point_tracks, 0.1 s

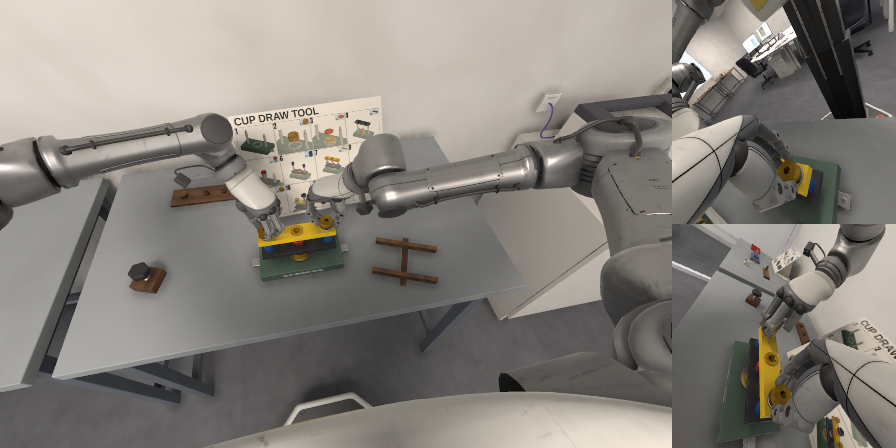R -22 -8 701, 1 61 79, -94 -27 21, 23, tips 15 31 134, 26 70 135, 7 71 136, -11 46 60. L -170 11 685, 1 58 81, -82 -46 34, 24, tips 15 -30 133, 26 -71 135, 7 -69 135, -11 -47 60. Base. Camera 1553, 0 -60 -80
0: (324.0, 184.1, 0.606)
1: (334.4, 221.9, 0.696)
2: (317.6, 217.2, 0.706)
3: (0.015, 0.031, 0.134)
4: (0.026, 0.070, 0.135)
5: (0.007, 0.071, 0.136)
6: (-0.011, 0.046, 0.060)
10: (250.6, 194.0, 0.587)
11: (256.3, 223.6, 0.692)
12: (270.0, 232.1, 0.677)
13: (0.015, -0.030, 0.133)
14: (0.026, -0.071, 0.135)
15: (0.007, -0.069, 0.135)
16: (-0.011, -0.047, 0.060)
base: (0.000, 0.000, 0.000)

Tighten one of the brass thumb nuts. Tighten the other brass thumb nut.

0: (325.0, 184.8, 0.606)
1: (330.5, 223.1, 0.696)
2: (322.7, 216.2, 0.708)
3: (0.014, 0.044, 0.130)
4: (0.024, 0.060, 0.133)
5: (0.006, 0.061, 0.132)
6: (-0.011, 0.045, 0.060)
10: (250.7, 194.4, 0.588)
11: (260.4, 224.2, 0.692)
12: (264.4, 233.2, 0.677)
13: (0.015, -0.042, 0.130)
14: (0.025, -0.059, 0.132)
15: (0.007, -0.062, 0.132)
